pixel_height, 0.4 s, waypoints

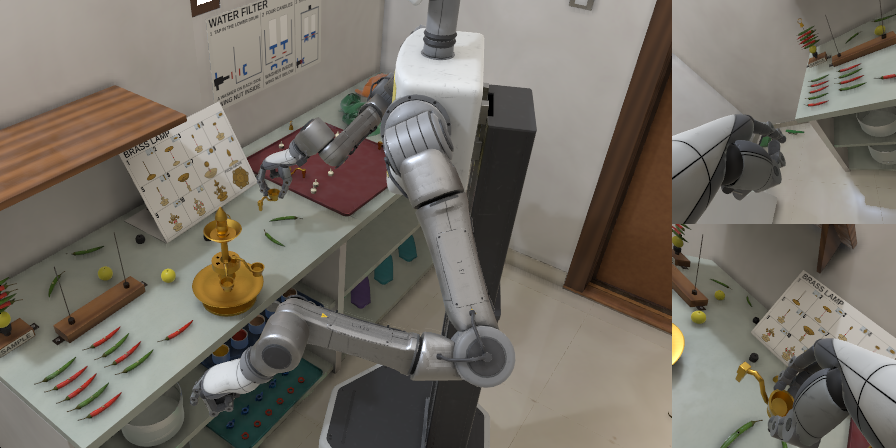R -154 1016 1509, -7 100 -5, -94 -4 34, 26, tips 15 30 134, 26 72 135, 6 72 135, -11 47 60. L -177 986 733, 0 100 0, 100 0 -3, 0, tips 27 -85 102, 31 -119 131, 6 -43 70, -11 -41 64. Base. Camera 1189, 1 60 80, 100 -2 0

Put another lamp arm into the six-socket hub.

R240203185496447502485t498519494i498490497m500491497r500500500 L227408204500500500500t500501501i500501500m501500499r500500501 B500500500
